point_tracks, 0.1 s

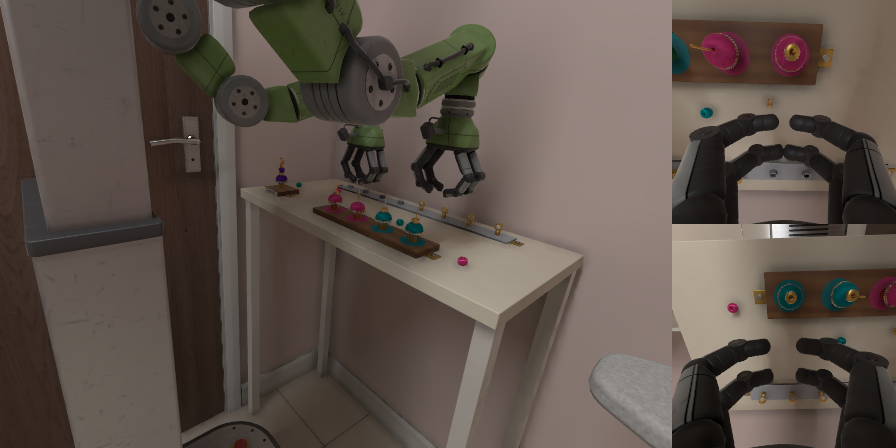R 210 -57 687, -7 94 32, -64 -29 71, 24, tips 19 -20 130, 18 20 131, -18 20 131, -18 -20 130. L 67 -103 884, -7 94 33, -64 -29 71, 10, tips 18 13 130, 18 -13 130, -18 -7 131, -18 7 131. Base. Camera 257, 7 -94 -32
0: (452.4, 131.6, 0.649)
1: (451.2, 196.6, 0.672)
2: (431.8, 191.4, 0.703)
3: (0.019, -0.020, 0.130)
4: (0.018, 0.020, 0.131)
5: (-0.018, 0.020, 0.131)
6: (-0.018, -0.020, 0.130)
10: (365.9, 134.2, 0.844)
11: (357.3, 181.3, 0.894)
12: (365.4, 183.8, 0.873)
13: (0.018, 0.013, 0.130)
14: (0.018, -0.013, 0.130)
15: (-0.018, -0.007, 0.131)
16: (-0.018, 0.007, 0.131)
base: (0.000, 0.000, 0.000)

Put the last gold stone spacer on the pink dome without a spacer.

0: (452.2, 131.5, 0.648)
1: (451.0, 196.5, 0.672)
2: (431.7, 191.3, 0.703)
5: (-0.018, 0.020, 0.130)
10: (368.7, 127.6, 0.795)
11: (359.8, 178.1, 0.843)
12: (367.4, 180.3, 0.825)
13: (0.018, 0.010, 0.130)
14: (0.018, -0.011, 0.130)
15: (-0.018, -0.005, 0.131)
16: (-0.018, 0.005, 0.131)
